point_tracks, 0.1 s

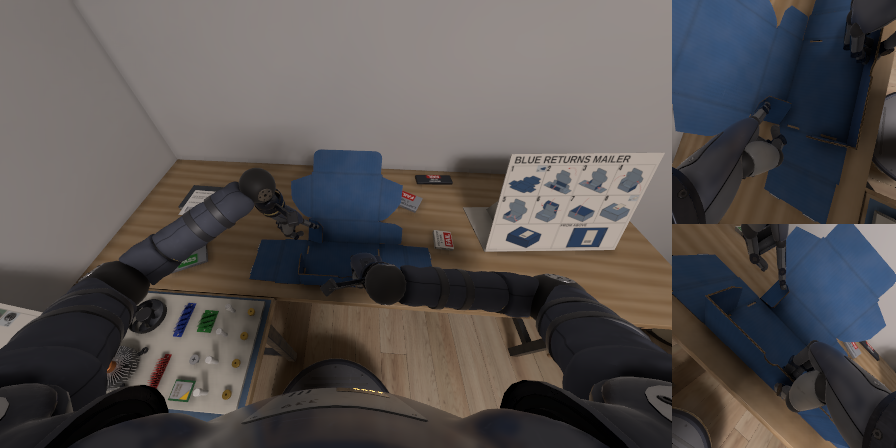R 60 159 617, 0 66 75, -14 -75 65, 0, tips 16 41 123, 19 53 124, 4 51 123, -12 48 120, -28 52 109. L -143 54 645, -29 79 54, -63 27 -73, 0, tips 30 -83 88, 29 -150 87, 5 -40 64, -10 -38 58, -21 -38 54. Base. Head -1 52. Camera 629, 0 -61 -79
0: (360.4, 257.0, 0.527)
1: (357.4, 283.9, 0.611)
2: (356.0, 277.3, 0.624)
3: (0.016, 0.041, 0.123)
4: (0.019, 0.053, 0.124)
5: (0.004, 0.051, 0.123)
6: (-0.012, 0.048, 0.120)
7: (-0.028, 0.052, 0.109)
10: (293.0, 207.0, 0.581)
11: (282.6, 242.7, 0.638)
12: (288.1, 240.4, 0.653)
13: (0.030, -0.083, 0.088)
14: (0.029, -0.150, 0.087)
15: (0.005, -0.040, 0.064)
16: (-0.010, -0.038, 0.058)
17: (-0.021, -0.038, 0.054)
base: (0.000, 0.000, 0.000)
head: (-0.010, 0.911)

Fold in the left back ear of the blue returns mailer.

0: (359.9, 259.1, 0.537)
1: (357.5, 285.9, 0.620)
2: (356.1, 279.3, 0.633)
3: (0.020, 0.074, 0.104)
4: (0.019, 0.035, 0.115)
5: (0.005, 0.044, 0.120)
6: (-0.011, 0.045, 0.119)
7: (-0.027, 0.052, 0.109)
10: (281.3, 205.6, 0.576)
11: (272.1, 239.8, 0.641)
12: (278.4, 237.9, 0.654)
13: (0.030, -0.083, 0.087)
14: (0.032, -0.149, 0.089)
16: (-0.010, -0.038, 0.059)
17: (-0.020, -0.037, 0.055)
head: (-0.009, 0.911)
